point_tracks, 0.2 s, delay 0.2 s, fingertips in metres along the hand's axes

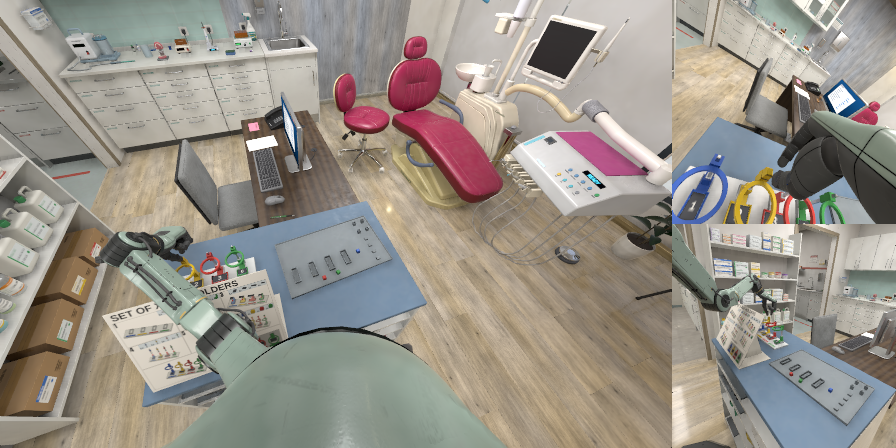R -541 103 830, -3 60 80, -8 -80 60, 1, tips 19 41 149, 21 71 151, 8 52 88, -14 48 78. Base. Camera 894, 0 -64 -77
0: (159.7, 233.0, 0.734)
1: (178.0, 255.4, 0.824)
2: (180.0, 250.1, 0.836)
3 thumb: (0.019, 0.041, 0.149)
4 index: (0.021, 0.071, 0.151)
5 middle: (0.008, 0.052, 0.088)
6 ring: (-0.014, 0.048, 0.078)
base: (0.000, 0.000, 0.000)

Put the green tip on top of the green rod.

0: (188.1, 230.4, 0.728)
1: (202.7, 254.8, 0.814)
2: (206.9, 246.6, 0.834)
3 thumb: (0.019, 0.033, 0.149)
4 index: (0.020, 0.079, 0.151)
5 middle: (0.008, 0.053, 0.089)
6 ring: (-0.014, 0.049, 0.079)
